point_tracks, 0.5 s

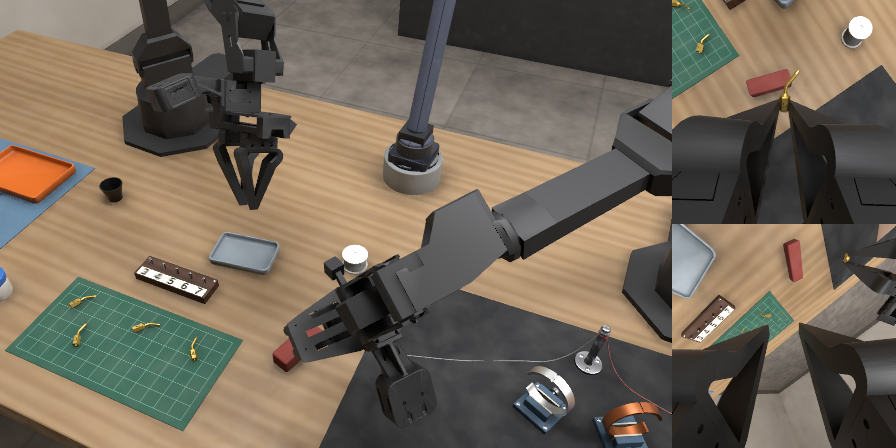R -108 -32 703, -5 98 21, 55 21 -81, 27. L -2 117 675, -27 30 92, 87 -33 36, 8. Camera 651, 0 -72 -69
0: (246.8, 94.7, 0.677)
1: (236.8, 193.5, 0.722)
2: (253.6, 200.2, 0.684)
10: (366.4, 306.4, 0.565)
11: (344.1, 319.5, 0.680)
12: (322.8, 328.9, 0.669)

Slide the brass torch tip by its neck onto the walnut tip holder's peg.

0: (287.8, 118.1, 0.693)
1: (266.8, 216.6, 0.718)
2: (280.9, 220.0, 0.676)
10: (338.3, 281.2, 0.581)
11: (303.4, 273.2, 0.694)
12: (289.1, 281.0, 0.687)
